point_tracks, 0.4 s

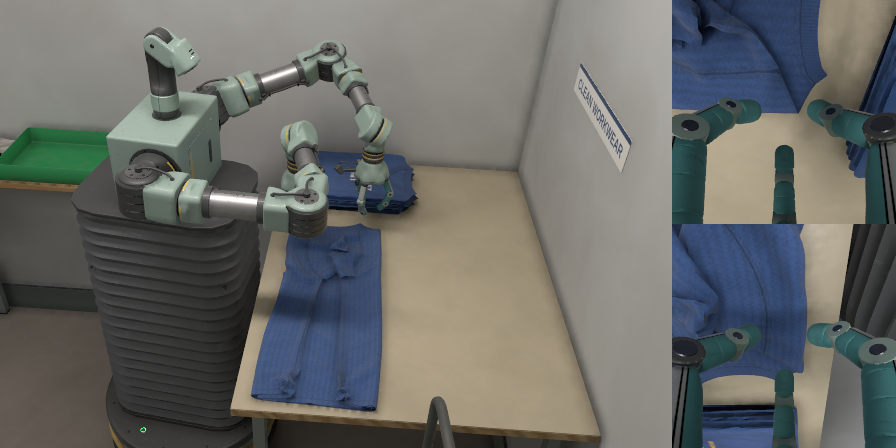R -102 -19 1760, -4 81 58, -82 -36 45, 44, tips 0 -30 147, 26 15 147, -26 15 147. L 93 -53 1846, -4 81 58, -52 -52 68, 44, tips 0 30 147, 26 -15 147, -26 -15 147. Base. Camera 1936, 4 -81 -58
0: (297.7, 177.8, 1.691)
1: (306.7, 220.3, 1.746)
2: (287.8, 211.7, 1.775)
3: (0.000, -0.030, 0.147)
4: (0.026, 0.015, 0.147)
5: (-0.026, 0.015, 0.147)
10: (371.1, 167.4, 1.777)
11: (361.7, 198.6, 1.868)
12: (374.3, 209.9, 1.824)
13: (0.000, 0.030, 0.147)
14: (0.026, -0.015, 0.147)
15: (-0.026, -0.015, 0.147)
base: (0.000, 0.000, 0.000)

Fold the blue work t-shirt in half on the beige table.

0: (297.7, 169.2, 1.768)
1: (304.9, 211.0, 1.820)
2: (289.8, 201.0, 1.857)
3: (0.000, -0.029, 0.147)
5: (-0.026, 0.016, 0.147)
10: (376.9, 170.9, 1.782)
11: (366.9, 202.0, 1.873)
12: (381.0, 212.8, 1.831)
15: (-0.027, -0.015, 0.147)
